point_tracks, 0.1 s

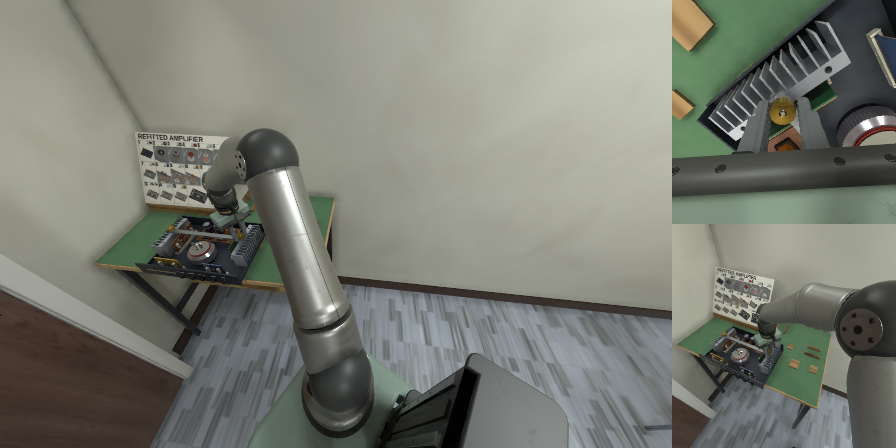R -343 40 801, 0 72 70, -66 53 -54, 25. Camera 688, 0 -71 -70
0: (227.9, 208.5, 0.717)
1: (244.6, 230.6, 0.813)
2: (233.3, 237.6, 0.789)

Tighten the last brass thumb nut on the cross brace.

0: (231.2, 209.8, 0.712)
1: (247.5, 232.0, 0.808)
2: (236.3, 239.0, 0.783)
